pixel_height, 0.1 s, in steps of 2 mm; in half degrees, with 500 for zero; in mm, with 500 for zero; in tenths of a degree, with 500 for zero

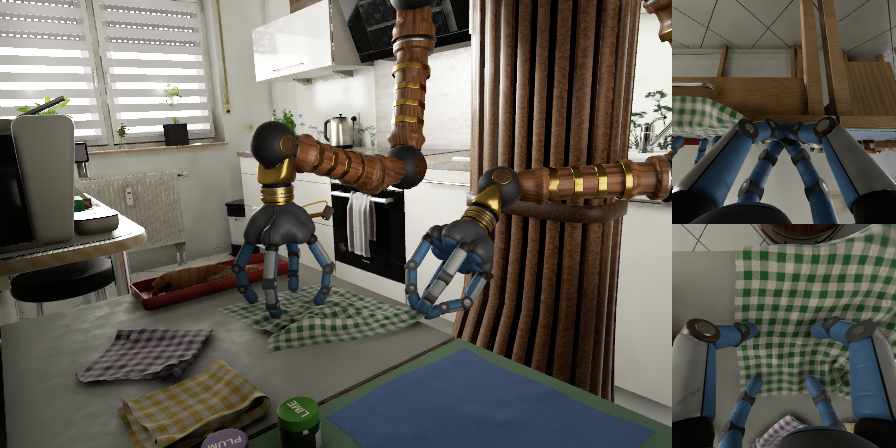R -114 315 817, -1 100 0, -15 0 -99, 108, tips 0 -64 179, 63 0 179, 0 63 179, -63 0 179. L 134 322 747, -62 64 -45, 78 55 -29, 6, tips 0 14 176, 10 2 175, -1 -11 176, -11 0 175. Base. Camera 1100, -1 22 98, 100 5 0

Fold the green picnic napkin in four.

R284297390500500500501t500500500i500500500m500500500r500500500 L422305389500500500494t500493496i490498494m502511493r511500494 B500500500
